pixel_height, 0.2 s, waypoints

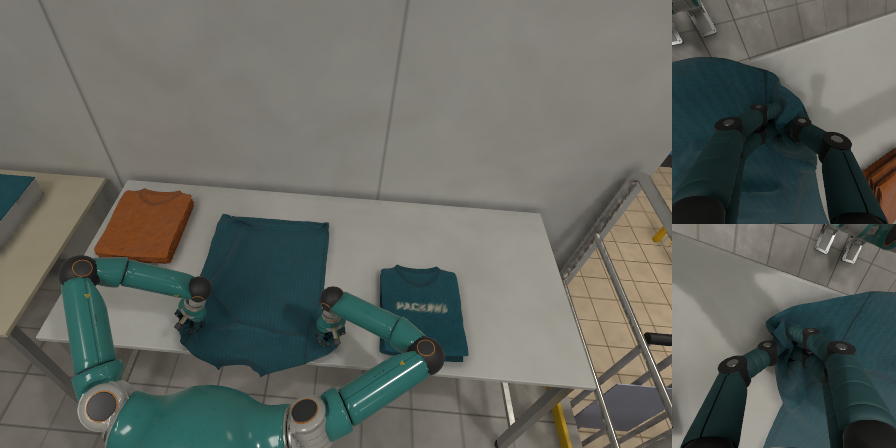R 31 1298 663, 0 100 -2, -96 0 -28, 0, tips 0 -4 145, 12 9 147, -12 9 146. L -433 1285 699, -35 94 3, -85 -33 41, 0, tips 0 5 145, 12 -7 146, -12 -8 145. Base. Camera 1332, 3 74 67, 100 -4 0

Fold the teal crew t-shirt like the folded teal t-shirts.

R329338034t500529480i500476488m500478489 L181324047499500489500t500471481i500524488m500519490
